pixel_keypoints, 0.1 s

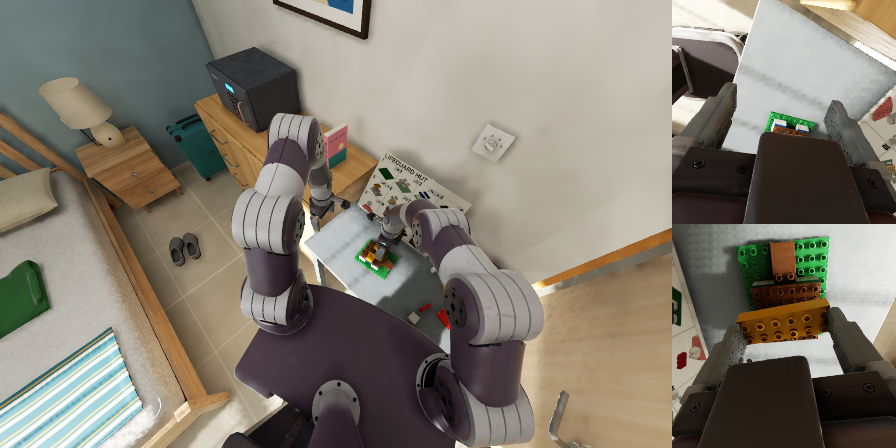R 194 93 901, 1 55 84, -54 71 -46, 89. L -48 -22 878, 0 52 85, 51 -73 45, 94. Base. Camera 936, 0 -53 -85

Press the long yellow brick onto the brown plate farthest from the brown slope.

R541500520543511513530536523 L485462501494475501479506501 B500500500
